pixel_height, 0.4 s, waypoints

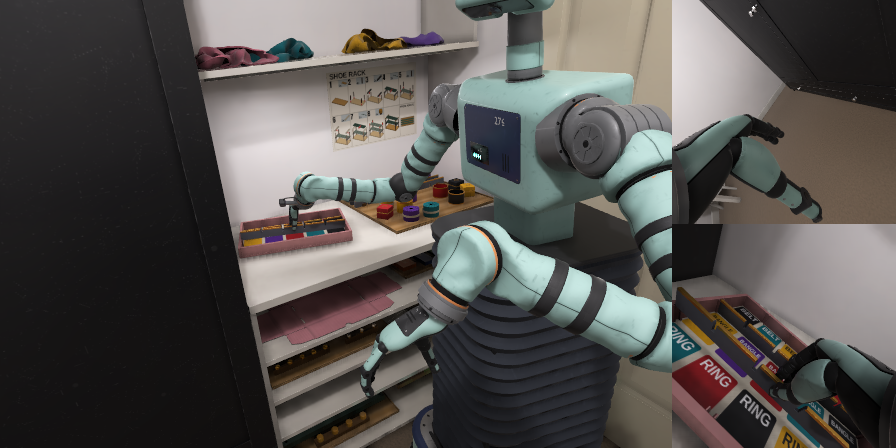R -189 535 1239, -22 98 1, -27 -7 96, 0, tips 13 34 105, 17 47 106, 3 46 106. L 53 428 439, 0 100 0, 97 0 24, 81, tips 13 10 103, 18 -89 104, 3 -90 105. Base. Camera 590, -4 40 92, 100 9 0

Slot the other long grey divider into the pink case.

R293230040t501512496i500492497m501495498 L401375163 B500500501
